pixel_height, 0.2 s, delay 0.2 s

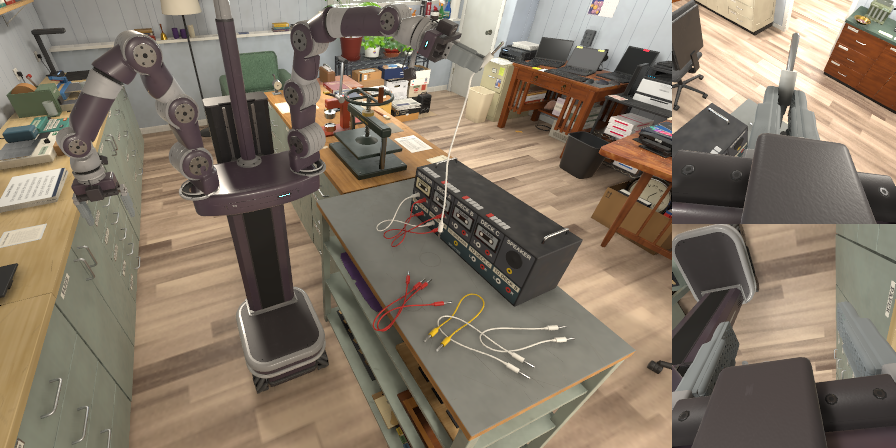R -644 590 796, 0 100 0, -92 0 -39, 94. L 306 190 807, 76 29 -59, -61 0 -79, 12. Base. Camera 889, 0 62 79, 100 0 0

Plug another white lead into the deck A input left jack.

R110215299 L476062699500500500488 B500500500
